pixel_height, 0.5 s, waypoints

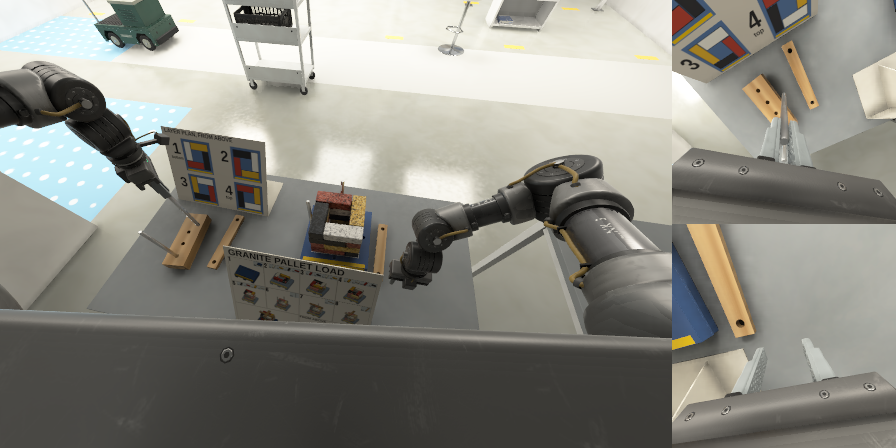R 212 719 215, 0 100 0, 98 0 -19, 50. L -497 508 417, 0 100 0, 59 0 -81, 11. Base. Camera 797, 0 86 52, 100 0 0

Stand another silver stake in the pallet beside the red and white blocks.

R401281078 L217182348500528499489 B500500500
